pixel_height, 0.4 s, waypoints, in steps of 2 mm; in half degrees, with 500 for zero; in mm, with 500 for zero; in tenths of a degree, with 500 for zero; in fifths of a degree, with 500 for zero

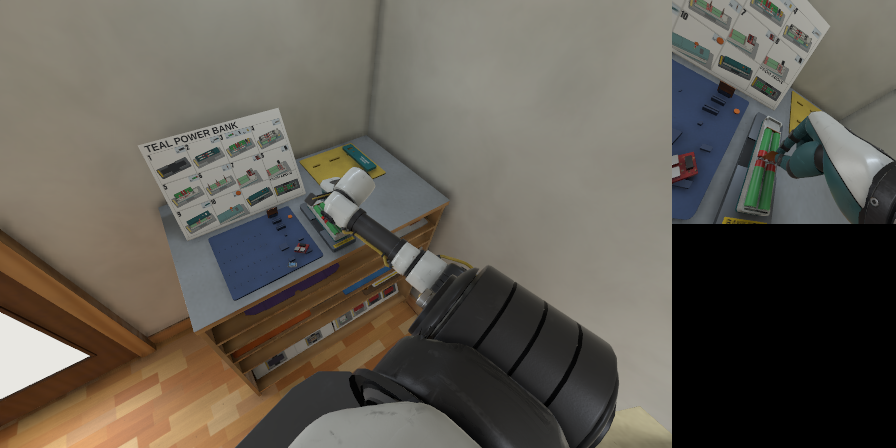R -19 606 606, -5 99 12, -38 -13 92, 0, tips 15 41 124, 17 51 125, 7 45 62, -10 43 56, -22 42 51. Base. Head -46 48. Camera 1523, 0 75 66, 100 0 0

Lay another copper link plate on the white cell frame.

R327209455504506486500t504526487i505474486m500500500r500499500l501499501 B500500500 E502499
